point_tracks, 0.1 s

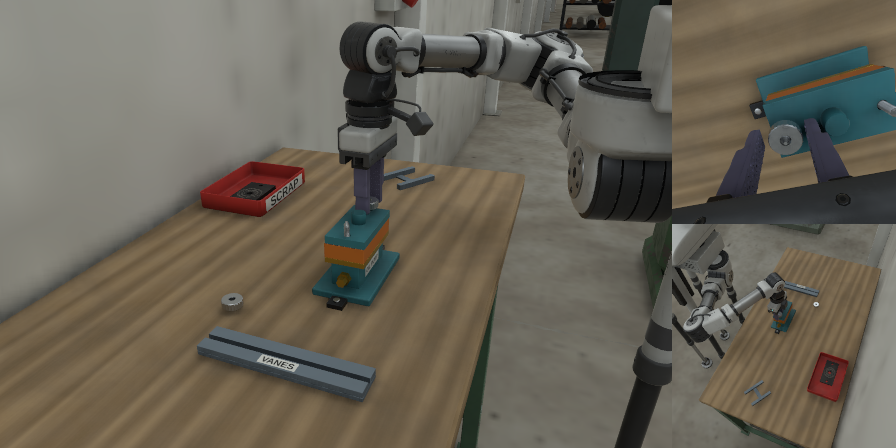R 51 -37 828, 2 90 43, -44 40 -81, 40. Base. Camera 1316, -2 -90 -43
0: (368.6, 122.1, 0.777)
1: (375.5, 192.1, 0.853)
2: (360.4, 206.1, 0.804)
base: (0.000, 0.000, 0.000)

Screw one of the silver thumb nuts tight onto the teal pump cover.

0: (368.6, 122.1, 0.776)
1: (366.4, 191.5, 0.855)
2: (370.0, 206.7, 0.802)
